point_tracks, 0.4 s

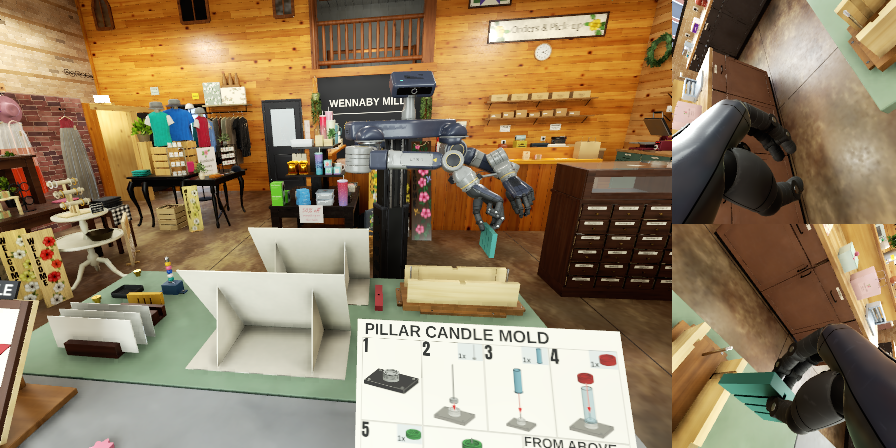R 482 10 989, -2 100 -4, 99 1 -12, 10, tips 15 32 124, 24 58 125, 7 57 126, -11 43 56, -22 42 51. L 718 -45 1215, 37 88 28, -1 -30 95, 24, tips 15 -27 124, 24 -66 125, 6 -66 125, -10 -40 66, -21 -39 60. Base. Camera 1446, -3 -95 -30
0: (486.7, 188.4, 0.994)
1: (481.8, 225.9, 0.991)
2: (491.6, 226.1, 0.988)
3: (0.015, 0.032, 0.124)
4: (0.024, 0.058, 0.125)
5: (0.007, 0.057, 0.126)
6: (-0.011, 0.043, 0.056)
7: (-0.022, 0.042, 0.051)
10: (512.5, 183.3, 1.181)
11: (515.9, 210.1, 1.236)
12: (522.3, 213.1, 1.194)
13: (0.015, -0.027, 0.124)
14: (0.024, -0.066, 0.125)
15: (0.006, -0.066, 0.125)
16: (-0.010, -0.040, 0.066)
17: (-0.021, -0.039, 0.060)
base: (0.000, 0.000, 0.000)

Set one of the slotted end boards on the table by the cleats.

0: (490.2, 194.2, 1.008)
1: (487.2, 231.2, 1.002)
2: (493.7, 231.3, 0.999)
3: (0.015, 0.041, 0.122)
4: (0.024, 0.056, 0.124)
5: (0.006, 0.050, 0.123)
6: (-0.010, 0.043, 0.056)
7: (-0.021, 0.042, 0.051)
10: (512.6, 183.3, 1.182)
11: (515.9, 210.1, 1.237)
12: (522.4, 213.1, 1.194)
14: (0.024, -0.066, 0.126)
16: (-0.010, -0.041, 0.066)
17: (-0.021, -0.039, 0.059)
